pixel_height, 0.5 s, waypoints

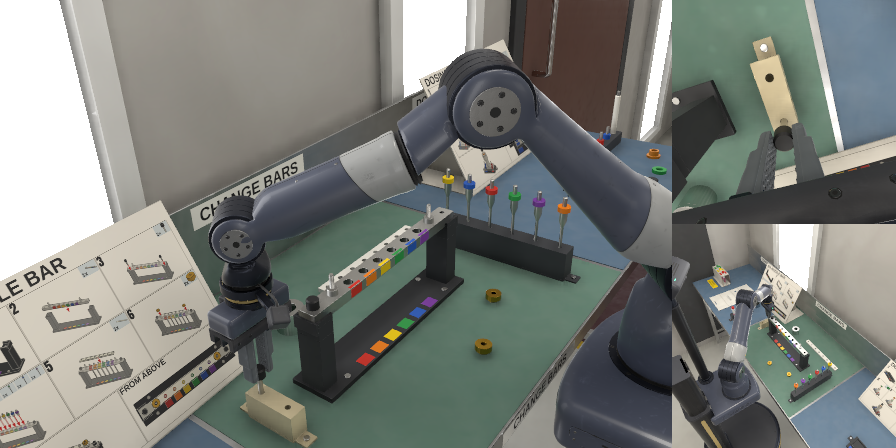R -146 620 738, -1 100 0, -63 0 -78, 19. Base. Camera 712, -3 47 88, 100 6 0

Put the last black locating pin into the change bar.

R271279216500500500481
